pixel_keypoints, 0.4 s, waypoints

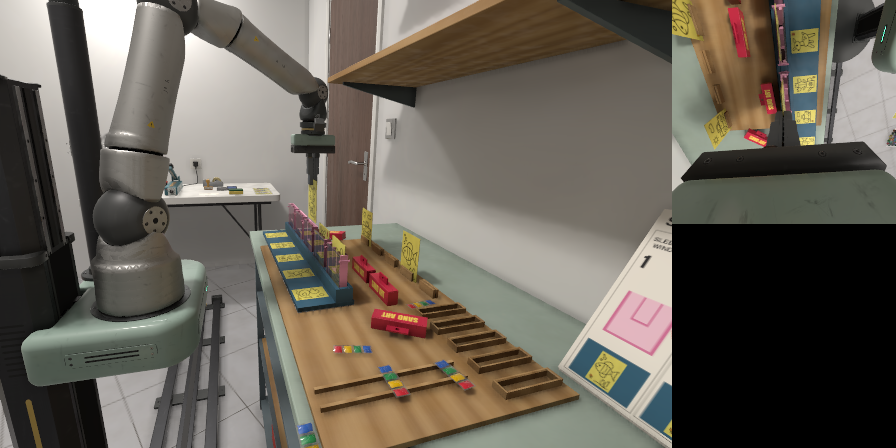R -64 -119 926, -3 97 25, -95 6 -32, 0. Base. Camera 364, 3 -97 -26

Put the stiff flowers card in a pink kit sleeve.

R476392512
